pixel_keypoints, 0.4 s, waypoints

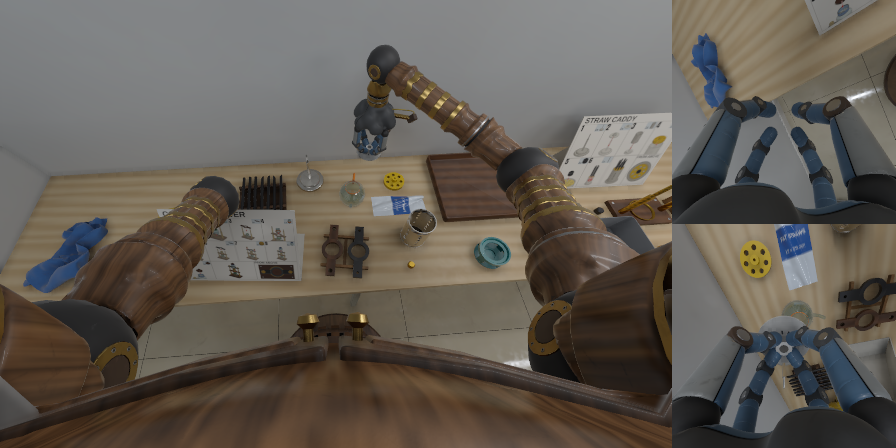R 115 -265 888, 0 45 89, -86 46 -23, 16, tips 0 -18 178, 18 0 178, 0 18 178, -18 0 178. L -613 249 700, -32 7 94, 92 -22 33, 38, tips 0 29 179, 29 0 179, 0 -29 179, -29 0 179. Base. Camera 950, 0 -45 -89

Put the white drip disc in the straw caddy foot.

R537341501535382499530386503t500514492i481499489m500480488r518500490 L247657501t500500500i500500500m500500500r500500500 B503600518
